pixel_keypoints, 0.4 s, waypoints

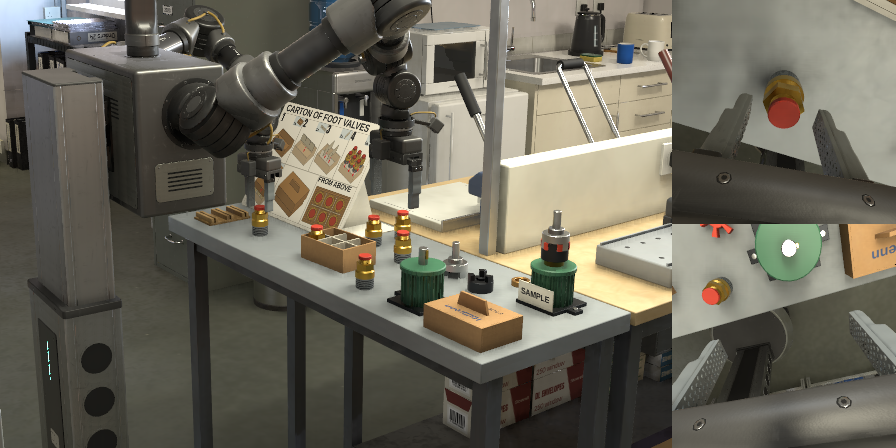R 113 -56 2006, -1 96 29, 55 24 -80, 110. L -184 -49 2508, -1 96 29, 71 21 -67, 56. Base. Camera 754, 1 -96 -29

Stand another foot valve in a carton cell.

R558365500 L423400501434477501413468501 B500500500
